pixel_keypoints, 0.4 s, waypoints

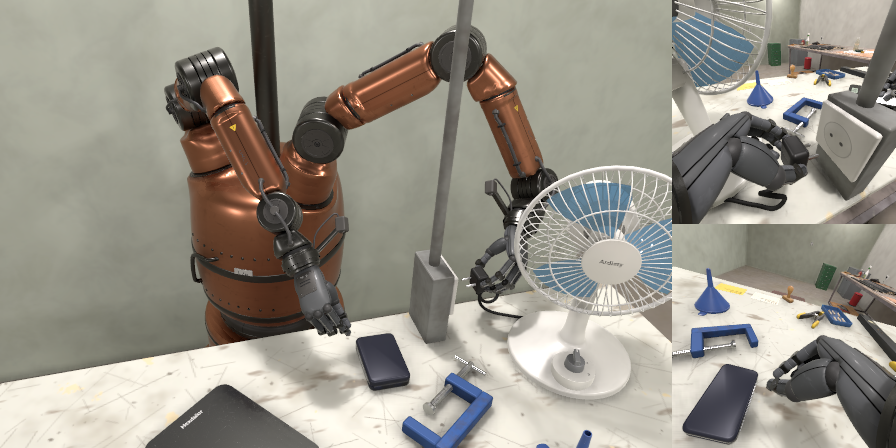R 16 170 941, 55 72 42, -4 53 -85, 0, tips 13 31 105, 13 48 106, 5 37 62, -8 34 56. L 272 99 1056, -72 66 19, -25 -51 82, 30, tips 13 -18 104, 18 -61 105, 3 -61 105, -10 -57 102. Camera 754, 1 -84 -54

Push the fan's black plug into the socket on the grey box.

R467578498508644502508660497t500500500i500501500m501500500r500499500 L688519501630570490639587501t502471489i499518495m500508497r501506498
